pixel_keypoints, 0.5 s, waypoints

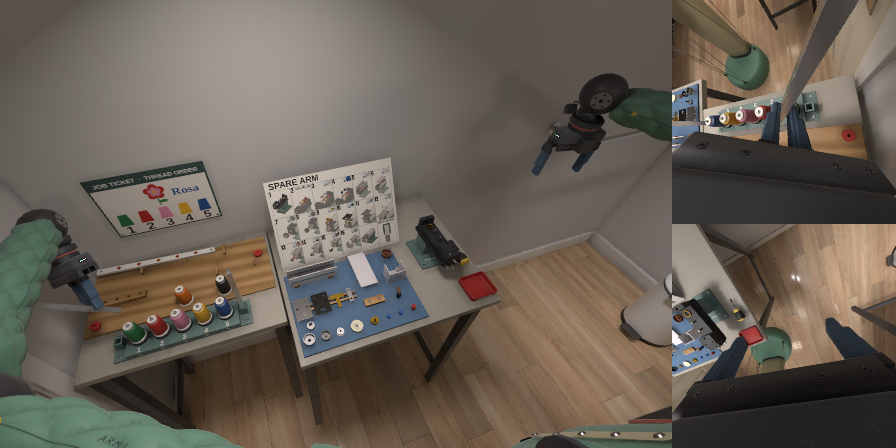R 613 -154 879, 0 69 73, 99 -10 9, 110. L -583 194 765, 41 89 21, -88 32 36, 11. Base. Camera 1722, 0 -69 -73

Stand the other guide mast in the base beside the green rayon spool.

R742357501 L255576580262646532270643550 B500500500
